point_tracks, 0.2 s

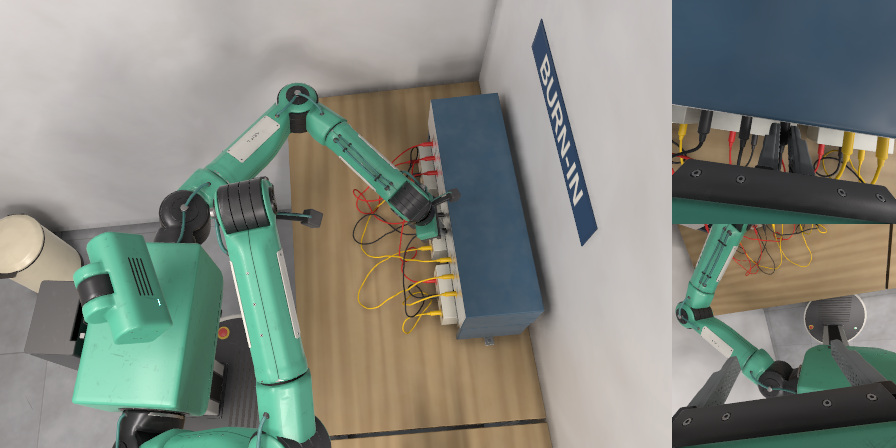R -117 2 1054, 5 13 99, 8 99 -14, 110. L 268 14 1544, 48 32 81, 6 91 -40, 11. Base. Camera 1611, -8 -38 -92
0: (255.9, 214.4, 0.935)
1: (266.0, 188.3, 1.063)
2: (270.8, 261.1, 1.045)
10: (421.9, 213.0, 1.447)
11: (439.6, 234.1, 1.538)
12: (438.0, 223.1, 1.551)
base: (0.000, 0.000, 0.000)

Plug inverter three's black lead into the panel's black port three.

0: (253.9, 214.4, 0.934)
1: (264.4, 188.3, 1.062)
2: (269.2, 261.1, 1.044)
10: (421.0, 213.1, 1.447)
11: (438.6, 232.3, 1.540)
12: (437.5, 225.0, 1.548)
